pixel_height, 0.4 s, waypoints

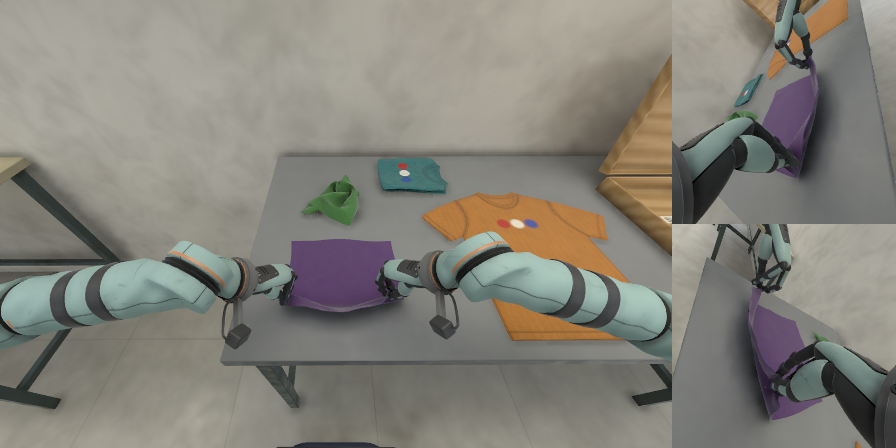R 108 442 234, 0 100 -1, -72 1 69, 0, tips 16 40 103, 19 51 104, 3 40 105. L -101 442 224, 0 100 0, -68 0 -73, 0, tips 9 -45 102, 17 -34 102, 3 -53 104. Base. Head 0 35. Camera 507, 0 72 69, 100 0 0

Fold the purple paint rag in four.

R393283075501500500500t501525485i499487495m501489493 L283286074t507476486i497515491m501509496 B500500500 E501500
